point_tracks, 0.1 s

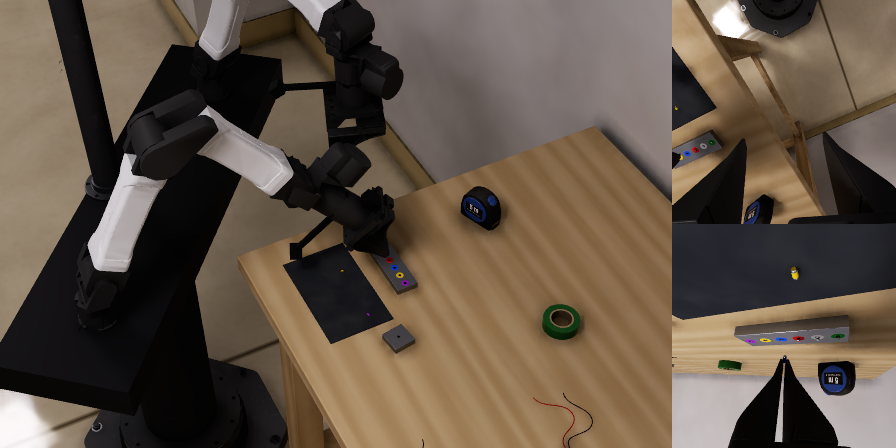R 82 49 1961, 77 43 47, -2 -72 69, 2. L -8 -150 2028, 6 69 72, -8 -71 70, 75. Camera 1497, -3 -69 -72
0: (328.7, 221.4, 1.904)
1: (381.9, 255.9, 1.953)
2: (381.3, 246.4, 1.969)
10: (326.2, 88.4, 1.942)
11: (328.8, 123.1, 2.061)
12: (332.9, 157.7, 1.995)

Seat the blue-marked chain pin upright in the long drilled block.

0: (330.4, 228.9, 1.907)
1: (387.2, 257.5, 1.954)
2: (386.2, 249.0, 1.967)
10: (326.2, 88.5, 1.942)
11: (328.9, 123.2, 2.061)
12: (332.8, 157.8, 1.995)
